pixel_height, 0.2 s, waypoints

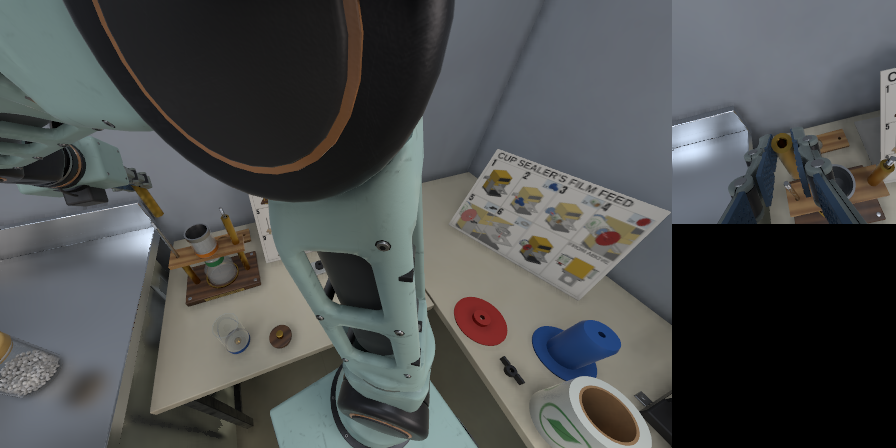R -405 290 401, -25 67 70, 94 -1 34, 19. Base. Camera 669, 0 71 70, 100 0 0

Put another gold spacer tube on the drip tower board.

R128185377500500500490 B500500500
